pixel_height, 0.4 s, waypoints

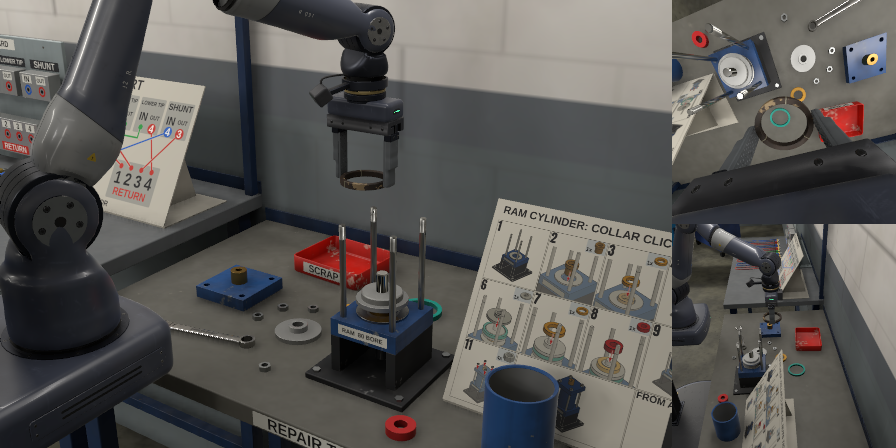R 39 391 1220, 0 100 -1, -82 0 58, 78. Base. Camera 665, -1 36 93, 100 2 0

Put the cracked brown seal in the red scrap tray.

R349174228501502500486 B500500500
